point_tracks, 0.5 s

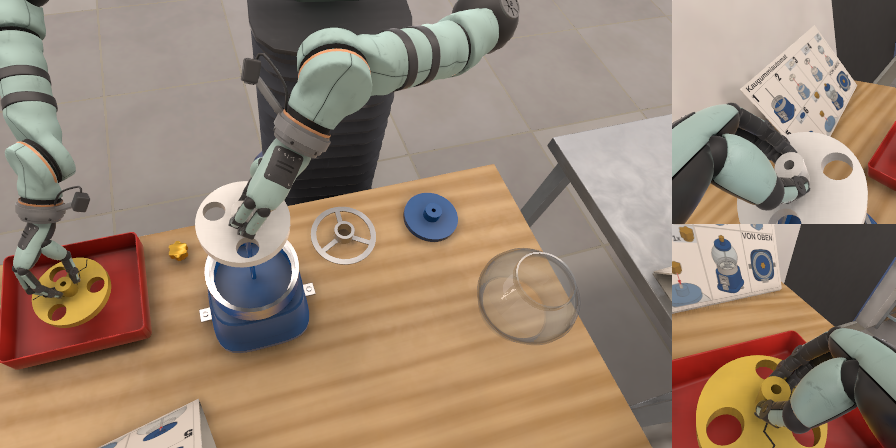R -443 99 762, 28 72 64, -65 63 -42, 18, tips 15 22 105, 18 53 106, 4 53 105. L -117 -16 583, -52 38 76, 13 -85 51, 18, tips 13 -24 104, 17 -54 105, 4 -55 105. Camera 825, 8 -50 -86
0: (8.3, 231.8, 0.686)
1: (72.5, 275.9, 0.770)
2: (51.5, 292.0, 0.754)
3: (0.015, 0.022, 0.105)
4: (0.018, 0.053, 0.106)
5: (0.004, 0.053, 0.105)
10: (282.6, 164.0, 0.491)
11: (244.2, 197.8, 0.593)
12: (237.1, 223.0, 0.574)
13: (0.013, -0.024, 0.104)
14: (0.017, -0.054, 0.105)
15: (0.004, -0.055, 0.105)

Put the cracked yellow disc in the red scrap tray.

0: (24.2, 244.9, 0.718)
1: (78.0, 288.5, 0.802)
2: (65.7, 298.0, 0.792)
3: (0.016, 0.039, 0.100)
4: (0.017, 0.040, 0.101)
5: (0.003, 0.051, 0.103)
10: (284.1, 212.6, 0.575)
11: (249.1, 239.3, 0.673)
12: (245.4, 253.2, 0.661)
13: (0.014, -0.039, 0.099)
14: (0.017, -0.046, 0.102)
15: (0.004, -0.047, 0.102)
